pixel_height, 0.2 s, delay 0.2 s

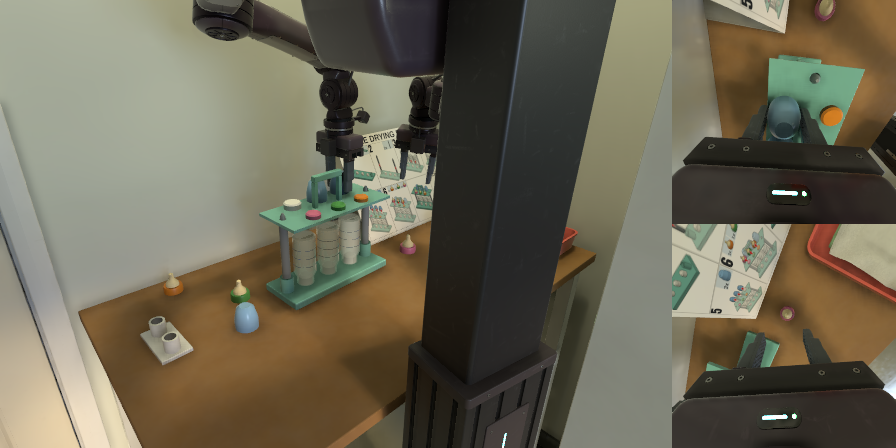R 194 346 1043, -4 99 13, 93 9 -34, 53. L 4 343 985, 0 100 0, 68 0 -73, 45. Base. Camera 556, -1 41 91, 100 1 0

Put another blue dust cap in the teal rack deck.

R415175210 L339183213500500500513 B500500500
